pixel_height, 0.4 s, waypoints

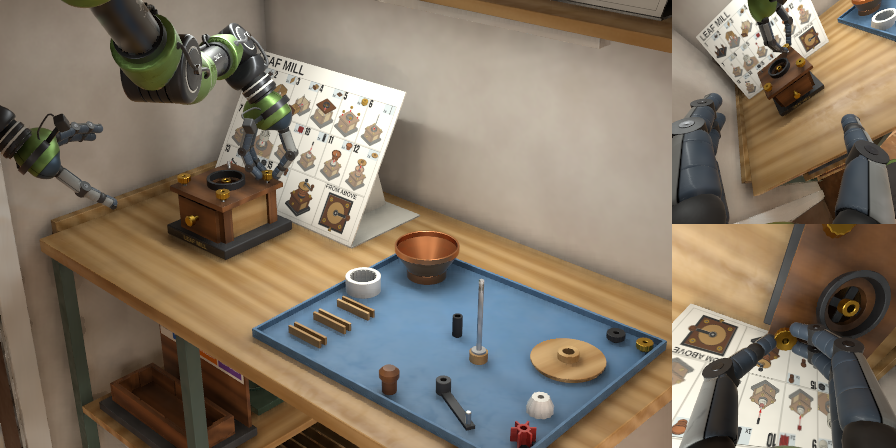R -146 753 1785, -4 100 1, -95 -4 30, 14, tips 0 -16 145, 12 15 146, -12 15 146. L -416 669 1622, 69 46 57, 29 54 -79, 126, tips 0 75 145, 12 -74 147, -12 -74 147. Base. Camera 880, -1 44 90, 100 3 0

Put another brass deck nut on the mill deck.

R267171124501500500502t500498500i500502500m500502500 L099165211i500500500m500500500 B500501500
